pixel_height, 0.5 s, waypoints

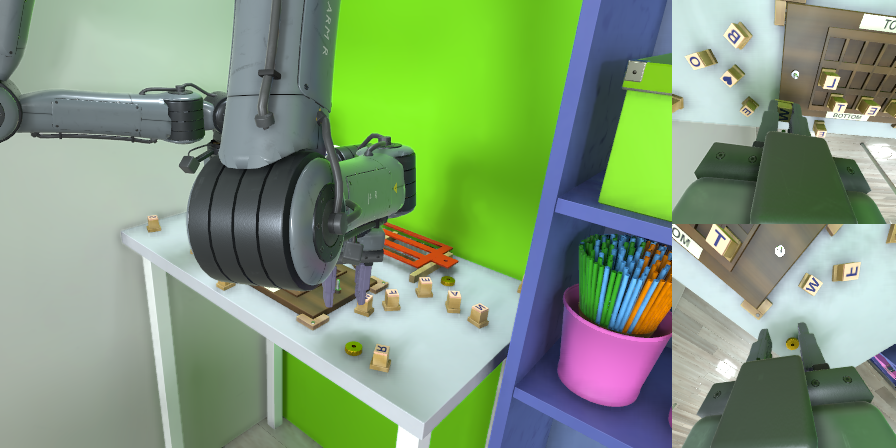R 30 424 696, -2 100 10, 98 0 20, 40. L -193 411 945, 0 100 1, 68 0 -74, 19. Base. Camera 495, 2 40 92, 100 -4 0

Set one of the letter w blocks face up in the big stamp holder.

R363310070493529500500 L260225084502598489481 B500500500
